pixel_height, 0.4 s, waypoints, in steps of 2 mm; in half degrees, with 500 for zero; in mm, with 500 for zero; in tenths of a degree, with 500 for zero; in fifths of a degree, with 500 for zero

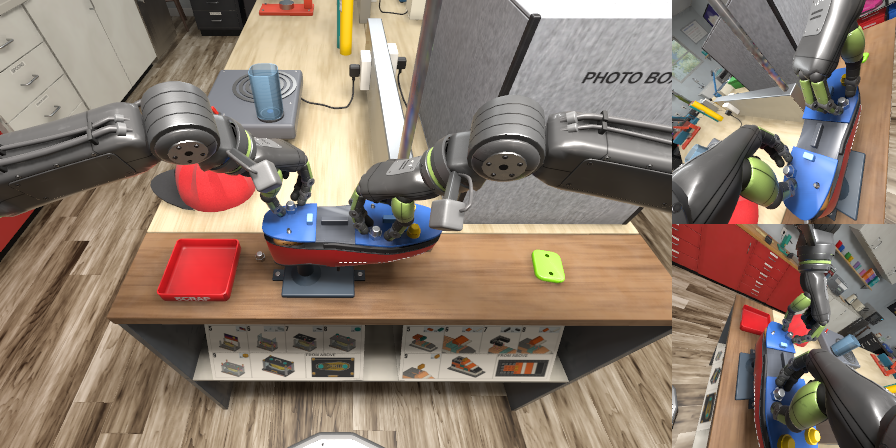R 63 387 315, -3 100 2, -86 -3 50, 22, tips 15 28 124, 24 65 125, 6 65 125, -10 42 58, -22 41 53. L -75 386 367, 2 100 2, -65 3 -76, 22, tips 15 -28 124, 24 -64 125, 6 -65 125, -10 -42 59, -22 -40 54. Base. Head 0 50. Camera 1397, 0 77 64, 100 0 0

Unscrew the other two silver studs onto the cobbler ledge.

R377229504500576500502t500500500i500501500m500500500r500498507l501498504 L288202504500575499502t500501500i500499500m500500500r500502507l501501505 B500500500
